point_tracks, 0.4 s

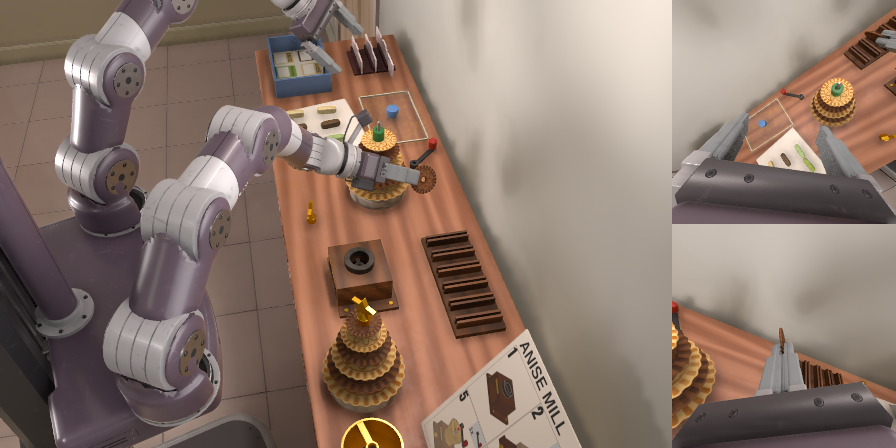R 148 -93 1260, 92 18 36, 33 17 -93, 4. L 18 -371 1352, 66 50 55, -45 86 -24, 94. Base. Camera 1035, -3 -68 -73
0: (354.9, 162.3, 1.217)
1: (407.4, 174.9, 1.271)
2: (412.7, 176.2, 1.249)
10: (304.5, 8.4, 1.286)
11: (331.5, 69.1, 1.338)
12: (355.6, 26.4, 1.366)
base: (0.000, 0.000, 0.000)

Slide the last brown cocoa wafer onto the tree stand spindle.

0: (338.5, 145.8, 1.232)
1: (393.6, 152.3, 1.281)
2: (398.8, 149.7, 1.255)
10: (304.5, 8.4, 1.286)
11: (331.6, 69.1, 1.338)
12: (355.7, 26.4, 1.366)
